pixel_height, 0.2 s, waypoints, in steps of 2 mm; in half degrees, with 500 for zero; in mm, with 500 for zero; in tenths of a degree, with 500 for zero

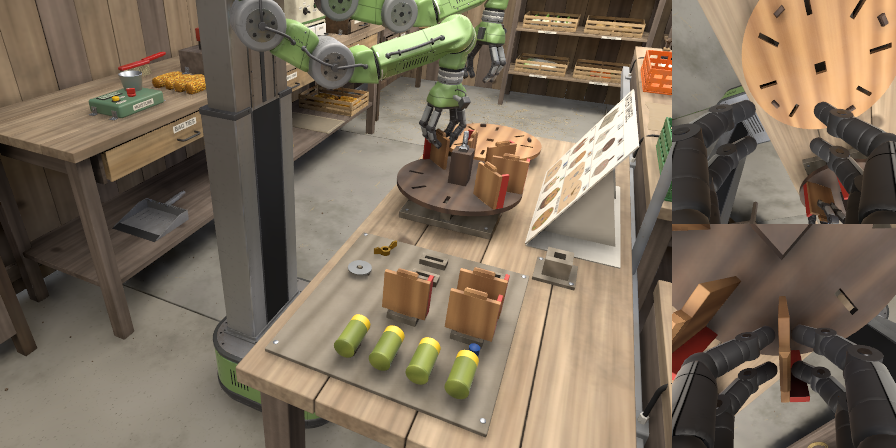R 271 473 1206, -3 100 1, -94 -2 -34, 13, tips 18 -15 146, 18 15 146, -18 14 146, -18 -14 146. L 430 388 1509, -10 99 -9, 69 0 -72, 50, tips 18 33 147, 18 -33 147, -18 -33 147, -18 33 147. Base. Camera 1414, 1 52 86, 100 -1 0

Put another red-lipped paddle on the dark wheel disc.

R439139471500500500504t500499500i500501500m500502500r500498500 L478075513500500500501t500500500m500500500r500500500 B500500500
